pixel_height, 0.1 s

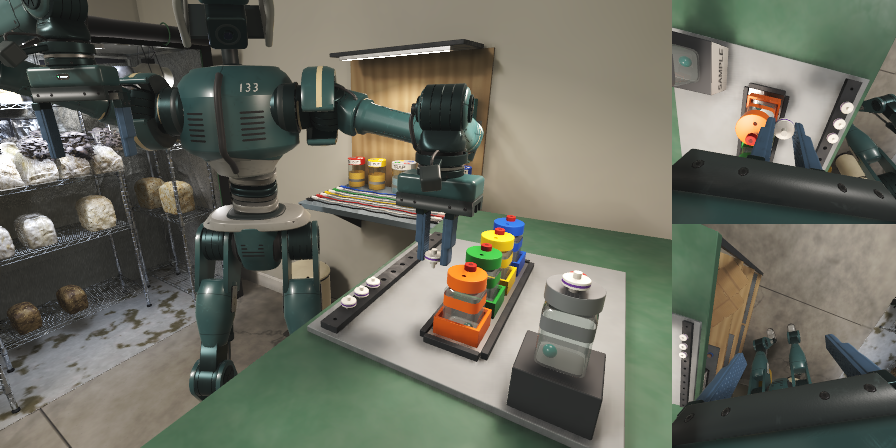R -389 74 595, 0 100 0, -100 0 5, 110. L 140 234 511, -1 100 -1, -81 0 59, 25. Base. Camera 390, -1 34 94, 100 3 0

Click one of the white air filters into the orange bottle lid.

R092148316 L458249164500500499490 B500500500
